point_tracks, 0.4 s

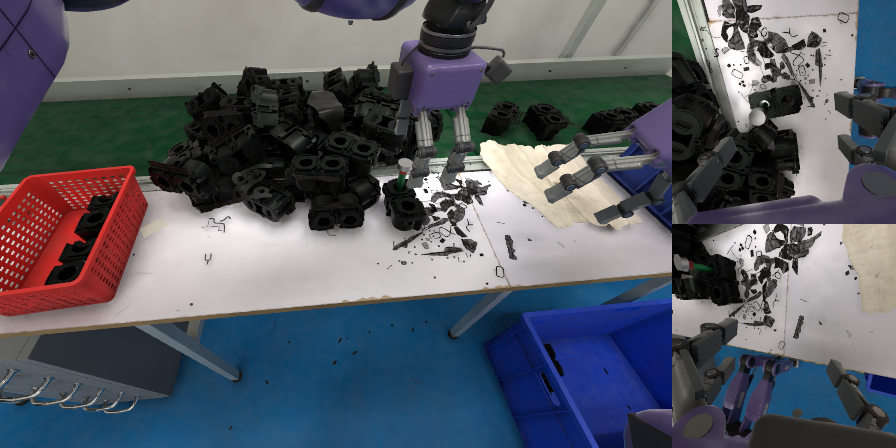R 386 -35 439, -43 50 75, 89 39 25, 123. L 135 -117 465, 0 62 79, 19 77 -61, 128. Camera 461, 0 -63 -78
0: (672.1, 149.3, 0.349)
1: (540.7, 182.8, 0.421)
2: (599.8, 218.6, 0.456)
10: (432.2, 84.5, 0.370)
11: (429.9, 184.9, 0.420)
12: (398.7, 131.4, 0.510)

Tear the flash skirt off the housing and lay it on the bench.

0: (678.7, 144.4, 0.342)
1: (543.3, 178.6, 0.414)
2: (604.4, 216.2, 0.450)
10: (425.1, 83.4, 0.344)
11: (423.5, 190.7, 0.392)
12: (391.6, 133.6, 0.483)
